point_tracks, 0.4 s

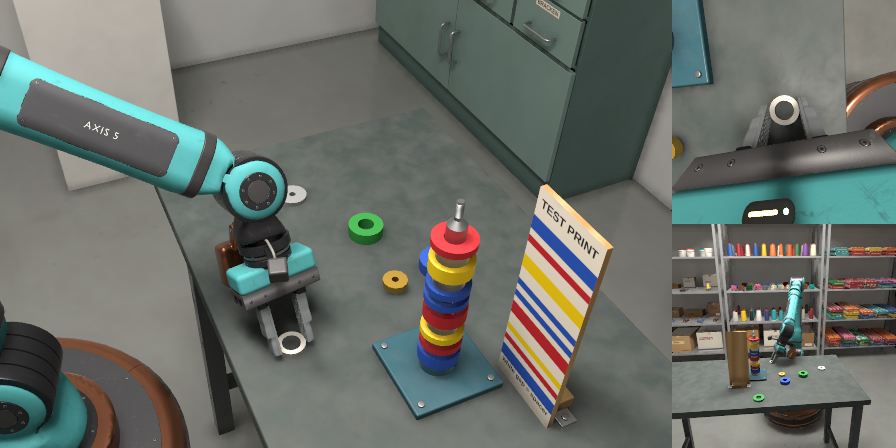R -62 157 1023, 22 92 31, -86 34 -39, 38. Camera 812, 1 -75 -66
0: (267.7, 258.1, 0.986)
1: (308.2, 329.4, 1.034)
2: (270.7, 346.4, 1.011)

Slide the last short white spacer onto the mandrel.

0: (267.9, 245.3, 0.970)
1: (306.1, 319.6, 1.017)
2: (274.0, 333.9, 0.997)
